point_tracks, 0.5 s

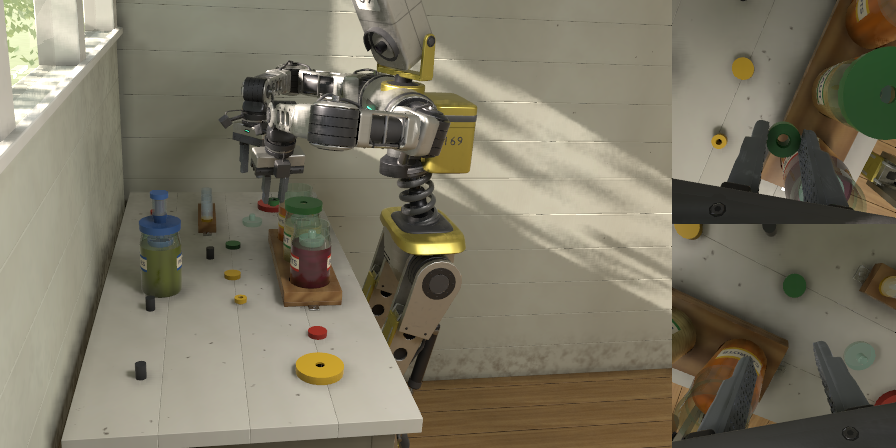R -218 -139 1907, -8 95 31, -75 -26 61, 50. L -144 -62 1684, -15 82 56, 93 -8 36, 27. Base. Camera 750, 5 -94 -34
0: (253.3, 123.8, 1.871)
1: (260.4, 172.5, 1.886)
2: (242.1, 166.7, 1.929)
10: (278.0, 150.2, 1.617)
11: (282.1, 195.2, 1.692)
12: (262.6, 196.4, 1.675)
base: (0.000, 0.000, 0.000)

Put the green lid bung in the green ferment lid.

0: (231.3, 128.6, 1.970)
1: (239.3, 174.6, 1.989)
2: (221.3, 169.2, 2.028)
10: (307.2, 143.3, 1.695)
11: (306.1, 187.0, 1.766)
12: (298.0, 187.3, 1.760)
